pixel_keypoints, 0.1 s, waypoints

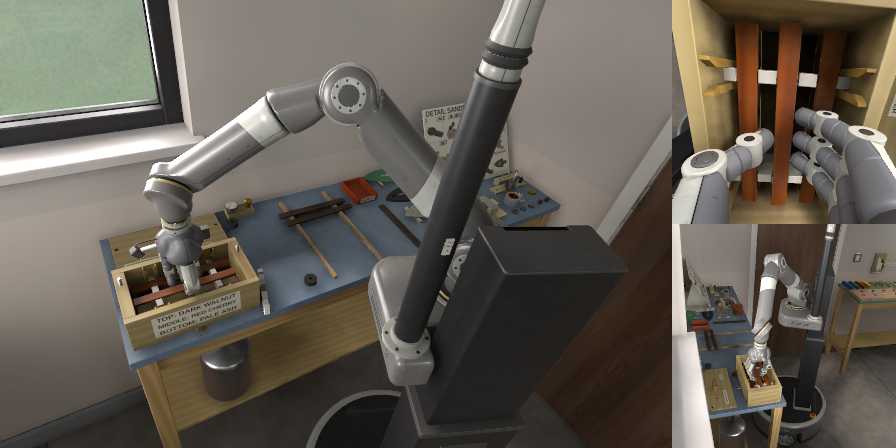R -358 136 1018, -11 76 64, -52 -60 61, 22, tips 0 -24 176, 30 21 178, 0 21 179, -30 20 179. Base. Camera 866, 11 -77 -63

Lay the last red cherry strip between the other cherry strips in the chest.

R345526496354591494349570498t500500500i500502500m500503500r500503500 B500500501
